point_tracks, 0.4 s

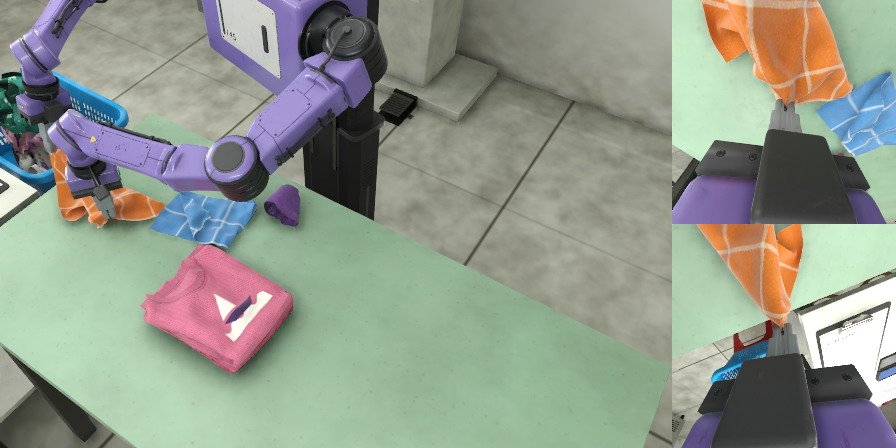R -621 -174 1361, -12 78 61, -64 41 -65, 2. L -478 -29 1306, 1 65 76, 94 -26 21, 2. Base. Camera 1835, 0 -65 -76
0: (42.0, 93.6, 1.287)
1: (55.8, 141.8, 1.368)
2: (46.3, 145.1, 1.354)
10: (89.5, 168.1, 1.214)
11: (112.6, 207.7, 1.308)
12: (102.0, 210.4, 1.303)
base: (0.000, 0.000, 0.000)

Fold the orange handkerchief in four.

0: (36.4, 78.6, 1.237)
1: (57.8, 125.4, 1.328)
2: (49.2, 129.5, 1.318)
10: (99.5, 160.7, 1.206)
11: (121.2, 200.9, 1.300)
12: (111.6, 204.0, 1.294)
